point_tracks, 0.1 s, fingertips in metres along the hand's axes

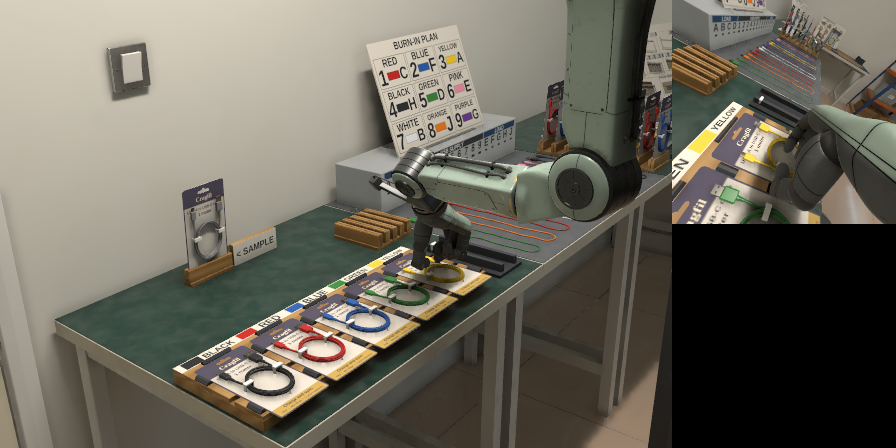R 189 83 1524, -11 90 43, 72 -23 66, 10, tips 22 36 129, 23 77 131, 8 52 89, -13 48 79. Base. Camera 679, -4 -93 -37
0: (441.2, 209.9, 1.473)
1: (426.0, 267.1, 1.514)
2: (435.8, 263.1, 1.534)
3 thumb: (0.022, 0.036, 0.129)
4 index: (0.023, 0.077, 0.131)
5 middle: (0.008, 0.052, 0.089)
6 ring: (-0.013, 0.048, 0.079)
base: (0.000, 0.000, 0.000)

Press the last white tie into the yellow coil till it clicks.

0: (442.4, 198.6, 1.502)
1: (427.6, 254.9, 1.544)
2: (437.3, 251.0, 1.564)
3 thumb: (0.022, 0.035, 0.129)
5 middle: (0.008, 0.052, 0.090)
6 ring: (-0.013, 0.048, 0.080)
base: (0.000, 0.000, -0.001)
